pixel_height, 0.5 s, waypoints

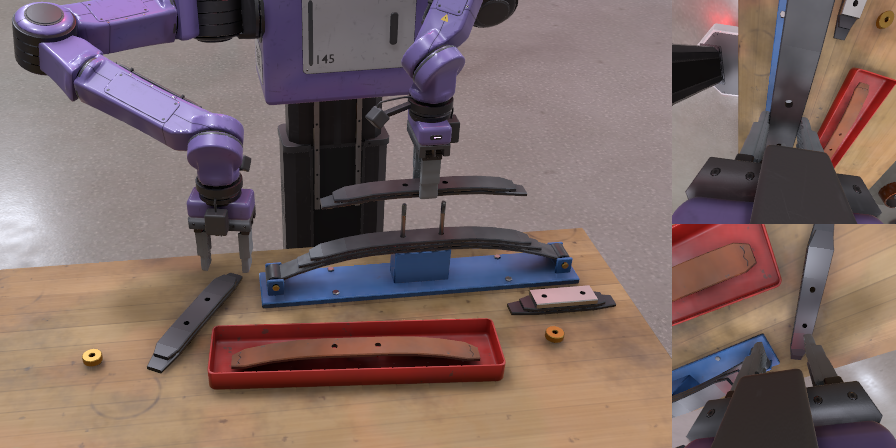R -170 786 1100, 1 100 1, -100 1 10, 54. L 148 699 1196, 0 100 0, 13 0 -99, 40. Base. Camera 894, 0 55 84, 100 0 0

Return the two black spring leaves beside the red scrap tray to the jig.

R194288063501534501500 L423185190500500500490 B500500500
